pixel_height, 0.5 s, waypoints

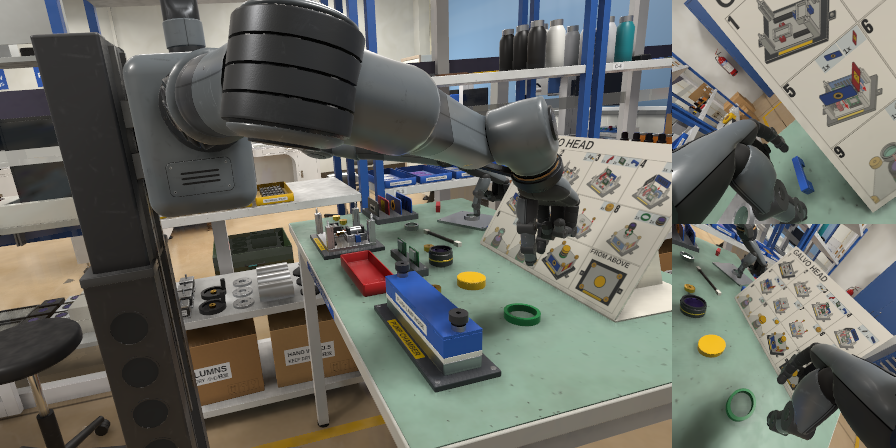R 299 247 618, -1 100 -1, 76 1 65, 23, tips 17 19 124, 26 73 125, 6 44 75, -13 40 67. L 396 307 1089, -1 100 -1, -99 -1 -16, 46, tips 17 -3 124, 27 -88 125, 6 -43 75, -13 -40 67. Base. Camera 377, -2 28 96, 100 8 0

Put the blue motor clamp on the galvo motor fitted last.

R538249131500500500499t500500500i500500500m500500499r500500500 L497209068500498499500t500500500i500500500r500500499 B500500500
